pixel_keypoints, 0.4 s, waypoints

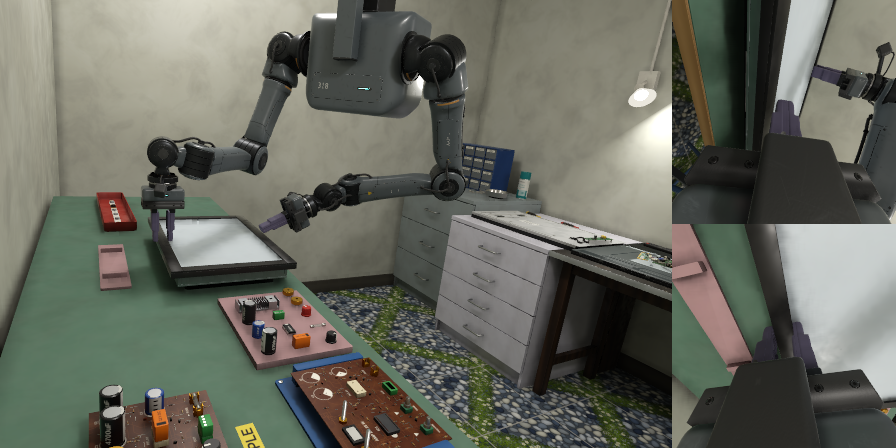R -434 29 1110, -10 96 24, 88 -3 47, 23. L -198 10 1233, -84 43 -34, -27 -87 -41, 0. Base. Camera 414, 11 -96 -24

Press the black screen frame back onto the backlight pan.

R327451502323521507331521497 L464485502426505501430518504 B500500500
